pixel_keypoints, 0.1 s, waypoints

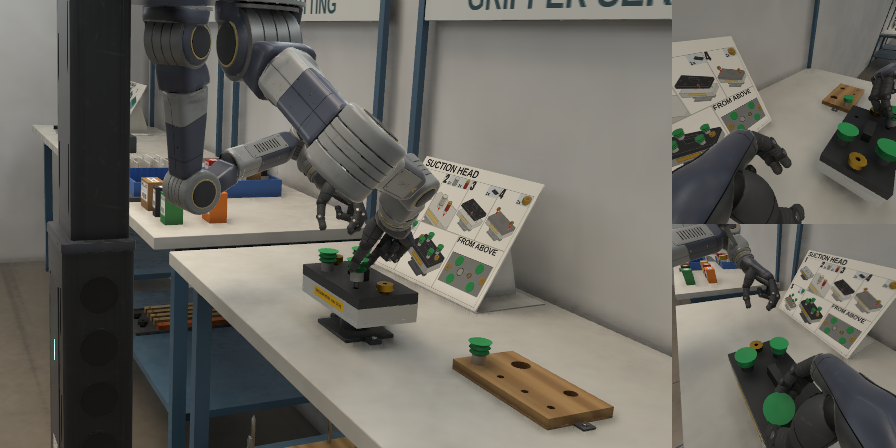R 42 67 1437, -52 77 37, 40 -17 90, 29, tips 15 23 124, 24 68 125, 6 67 125, -10 43 56, -22 42 51. L 3 3 1728, -14 90 -42, -99 -9 14, 44, tips 15 -18 124, 23 -76 125, 6 -76 125, -10 -40 66, -22 -39 60. Base. Camera 514, 6 -98 -21

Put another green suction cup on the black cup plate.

R560480500519562506526556496t501514497i499492498m500494498r500500500l501498502 L508427500485499501517503500t500500500i501500499m500498500r500500500l500500500 B500500500
